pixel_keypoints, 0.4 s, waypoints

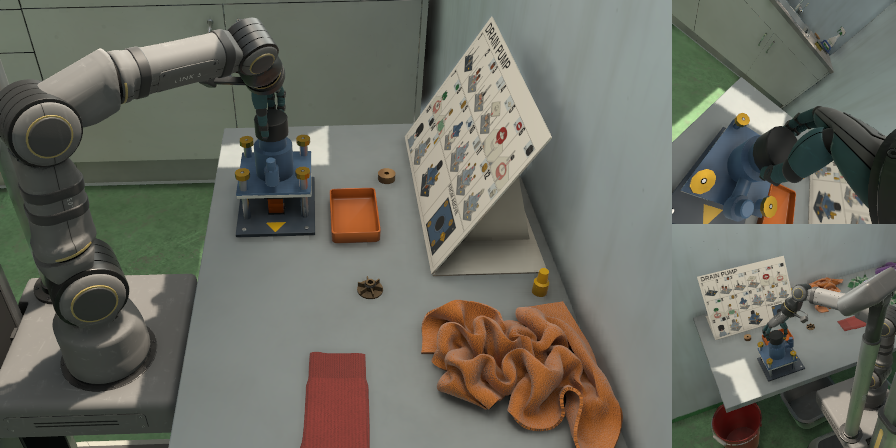R -114 -174 1215, 0 78 62, 19 -61 77, 54, tips 13 9 105, 18 75 105, 3 75 106. Base. Camera 809, -1 -77 -63

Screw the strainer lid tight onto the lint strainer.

R429250501418351519449342486t501516498i499487499m500490499 B501499500
